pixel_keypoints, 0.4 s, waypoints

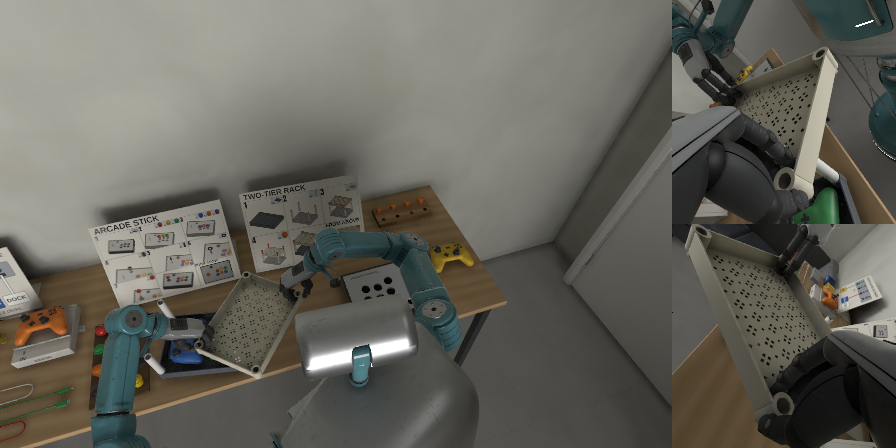R -110 207 1148, 3 66 75, -99 12 -6, 16, tips 16 30 124, 22 61 125, 5 61 125. L -363 325 1053, 4 66 75, -92 31 -22, 15, tips 15 -31 124, 23 -61 126, 4 -61 125. Base. Camera 1207, -3 -66 -75

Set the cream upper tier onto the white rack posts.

R455574493464609492456610494t502523492i499486495m500493497 L345650501356684502363679499t503474490i498518493m501508496 B500500500
